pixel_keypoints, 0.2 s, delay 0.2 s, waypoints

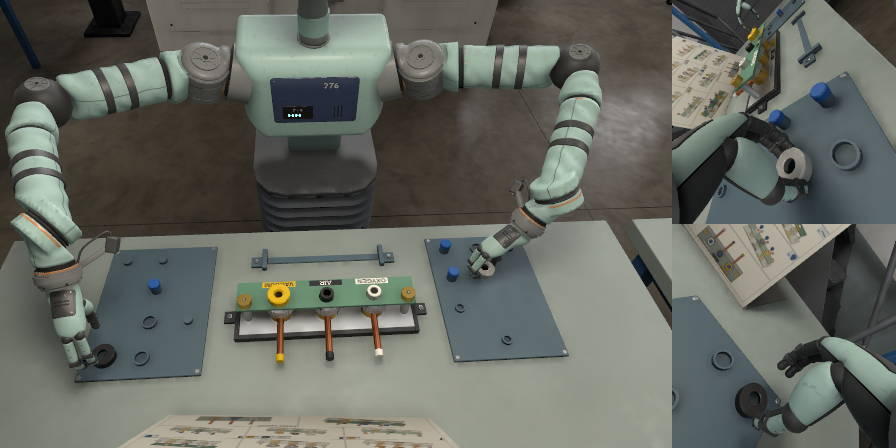R -400 193 754, -3 66 76, 20 74 -64, 53, tips 13 6 104, 20 72 106, 5 73 105. L 300 87 930, -2 66 75, 87 -36 34, 32, tips 12 -16 104, 21 -61 105, 5 -62 105. Base. Camera 771, 2 -66 -75

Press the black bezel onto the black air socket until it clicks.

R226617500260647498254703502t500500500i500500500m500499500 L668492480656547480642558484t503472491i498515496m500515495 B500501500
